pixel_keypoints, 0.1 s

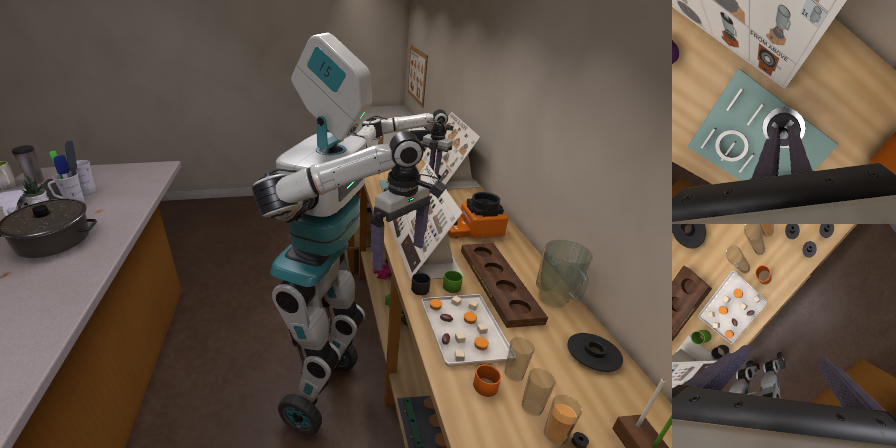R 149 68 991, 2 86 51, -78 33 -53, 128. L 465 -248 1973, 2 86 52, 75 33 -58, 15. Base. Camera 932, -2 -86 -51

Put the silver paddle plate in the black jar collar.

R564475500 L605385475605422478600420474 B500500500
